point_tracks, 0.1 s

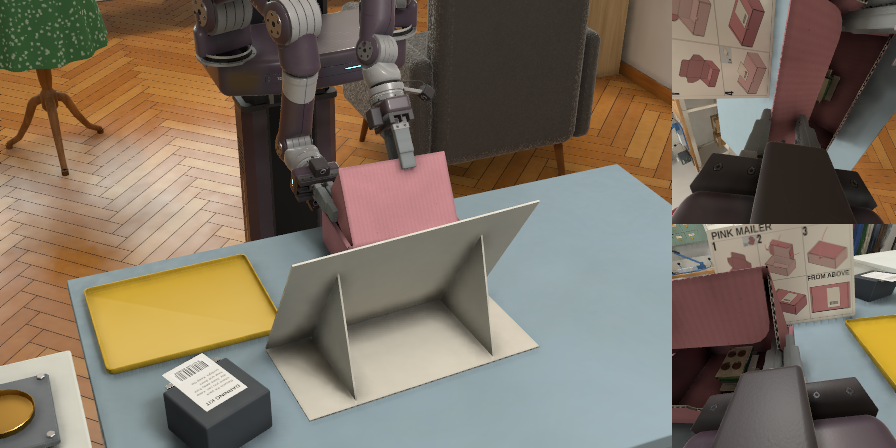R 2 -23 1833, 39 62 -68, -91 18 -36, 6. L 127 -112 1832, 23 97 -8, -25 14 96, 36. Base. Camera 1044, -2 -85 -52
0: (312.1, 173.5, 1.914)
1: (342.5, 209.7, 1.838)
2: (329.7, 212.2, 1.828)
10: (388.0, 102.3, 1.842)
11: (397.9, 166.5, 1.859)
12: (407.5, 160.5, 1.805)
base: (0.000, 0.000, 0.000)

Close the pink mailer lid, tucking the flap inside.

0: (312.0, 173.0, 1.914)
1: (341.8, 209.3, 1.837)
2: (330.2, 211.5, 1.828)
10: (387.9, 103.6, 1.843)
11: (398.0, 167.7, 1.859)
12: (407.3, 162.0, 1.807)
